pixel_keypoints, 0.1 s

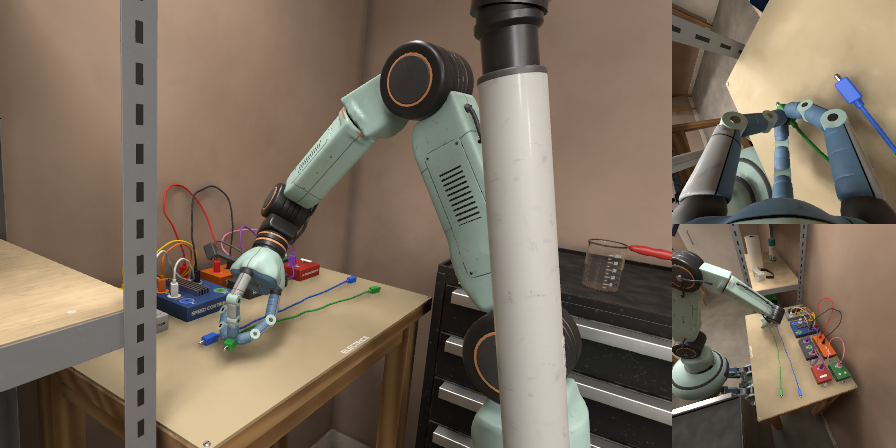R -161 175 709, -27 82 -51, 18 56 81, 4, tips 0 -5 141, 12 2 144, -12 3 145. Base. Camera 356, 8 -98 -19

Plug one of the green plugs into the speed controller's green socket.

R418533499396631519401636515t500501501i481497490m519496489 B500500500
